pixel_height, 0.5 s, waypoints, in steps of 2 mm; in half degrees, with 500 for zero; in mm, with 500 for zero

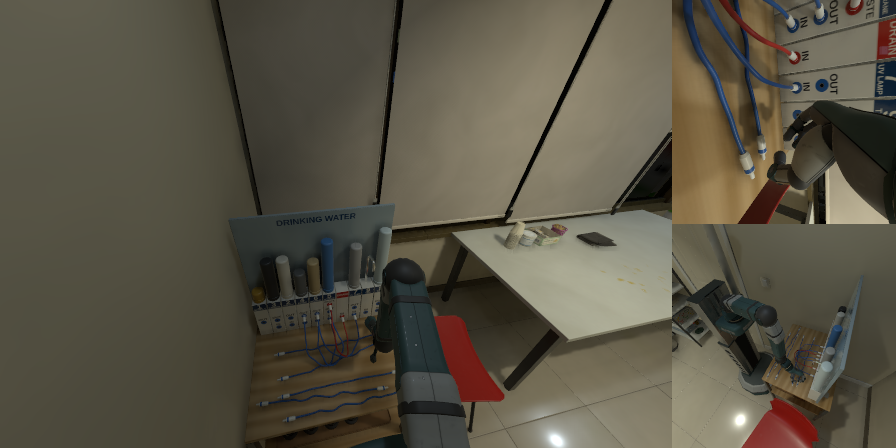R 192 938 594, 48 81 34, -57 0 82, 10, tips 17 29 106, 18 65 108, 7 44 74. Camera 1775, 0 54 84, 100 0 0

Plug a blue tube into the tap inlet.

R376331405500500500494t500502500i500495500m500500500
